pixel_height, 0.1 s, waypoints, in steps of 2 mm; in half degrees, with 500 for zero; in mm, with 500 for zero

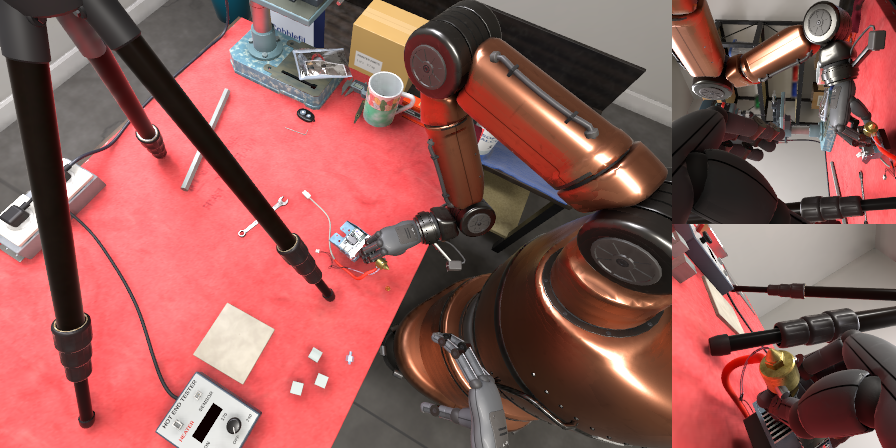R 104 658 224, -59 80 -8, -75 -58 -33, 0, tips 12 42 102, 19 39 103, 4 41 103, -8 36 47. L 172 510 6, -55 69 47, -24 41 -88, 81, tips 13 10 103, 18 -89 104, 3 -89 105, -11 -90 102. Camera 1466, 6 91 41, 100 -6 0

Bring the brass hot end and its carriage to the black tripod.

R364258397504502505501t498523486i496485491m499486491r500499500 L436373478501500499500
